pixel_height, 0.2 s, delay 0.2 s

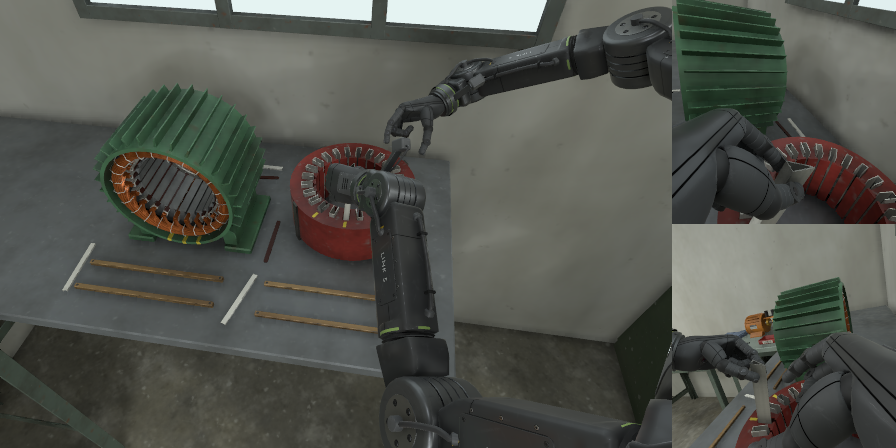R 132 520 672, -28 48 -83, -96 -22 19, 39, tips 13 4 105, 13 75 106, 5 37 63, -8 34 56, -18 33 50. L 30 540 605, 22 63 74, 96 -1 -28, 0, tips 13 -32 104, 13 -49 105, 6 -37 57, -9 -35 50, -18 -33 46. Base. Camera 742, 0 75 67, 100 0 0

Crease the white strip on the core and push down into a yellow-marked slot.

R404143221500500500501t500500500i500500500m500500500r500500500l500500501 L350180195512500496500t500497499i500503499m500500500r500500500l501500500 B500500500
